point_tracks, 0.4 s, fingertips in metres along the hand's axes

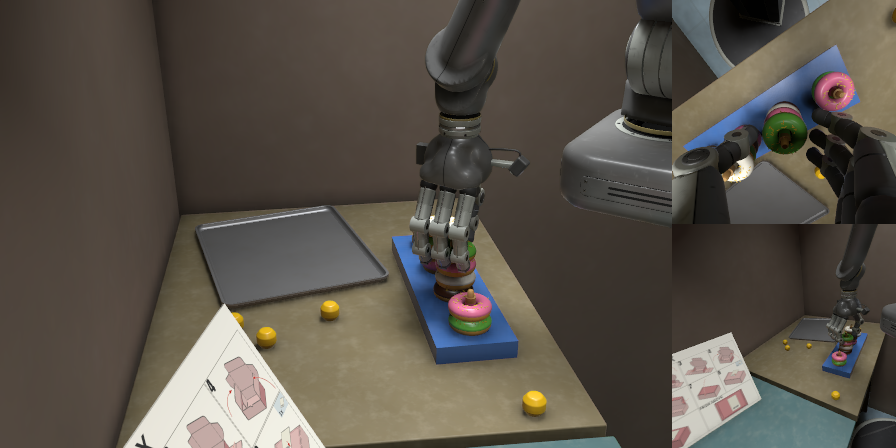R 184 29 1176, 3 92 40, -50 36 -79, 69, tips 0 -47 176, 30 45 178, 0 45 178, -30 45 178. Camera 629, -3 -91 -40
0: (457.1, 168.1, 1.128)
1: (465.1, 231.0, 1.211)
2: (443.4, 253.3, 1.141)
3 thumb: (0.000, -0.047, 0.176)
4 index: (0.030, 0.045, 0.178)
5 middle: (0.000, 0.045, 0.178)
6 ring: (-0.030, 0.045, 0.178)

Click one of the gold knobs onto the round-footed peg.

0: (457.7, 160.0, 1.122)
1: (465.8, 223.7, 1.206)
2: (443.7, 246.0, 1.134)
3 thumb: (0.000, -0.048, 0.176)
5 middle: (0.000, 0.046, 0.178)
6 ring: (-0.030, 0.046, 0.179)
